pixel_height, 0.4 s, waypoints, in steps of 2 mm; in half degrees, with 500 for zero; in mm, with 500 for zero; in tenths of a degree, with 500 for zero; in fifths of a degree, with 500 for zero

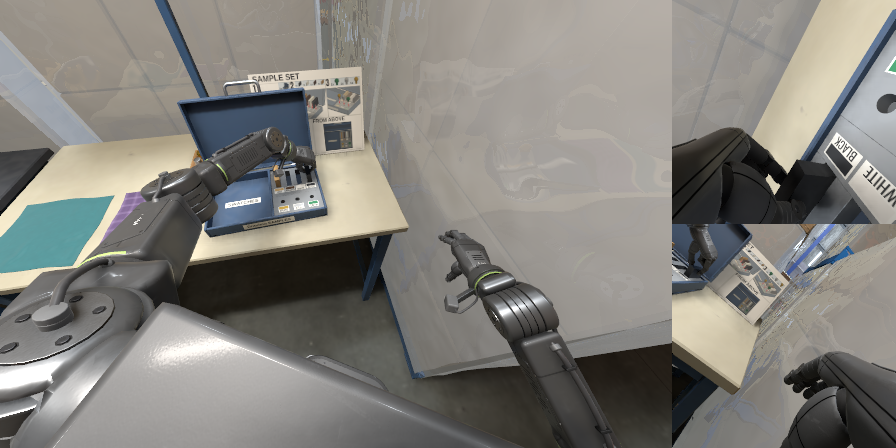R 262 475 252, 1 92 39, -1 -39 92, 81, tips 13 -10 103, 18 89 104, 3 90 105, -11 90 102, -24 88 86. L -103 530 633, -6 93 37, -97 3 -24, 4, tips 14 -29 104, 14 -52 105, 6 -38 53, -9 -36 47, -18 -35 43. Base. Head 19 53. Camera 1412, 0 80 59, 100 0 0

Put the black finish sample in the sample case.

R445256469t500500500r500500500l500500500 L306169441500500500502t500502500i500498500m500500501r500501500l500500500
